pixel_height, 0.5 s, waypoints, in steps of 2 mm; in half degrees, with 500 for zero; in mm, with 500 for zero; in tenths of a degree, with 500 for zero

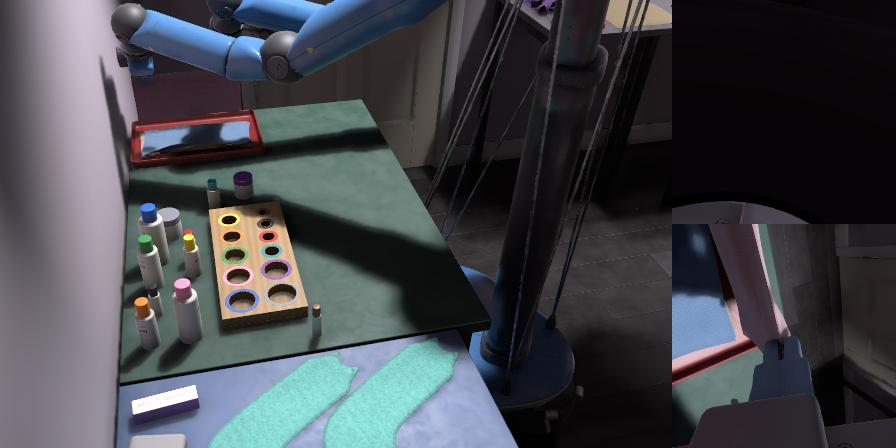R -250 610 1426, -12 87 48, -20 -50 84, 2. L -432 610 1379, -15 76 63, -18 -64 74, 2. Base. Camera 1565, 0 60 80, 100 -1 0

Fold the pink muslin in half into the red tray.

R227067478500500500499 L145075478500500500498 B500500500
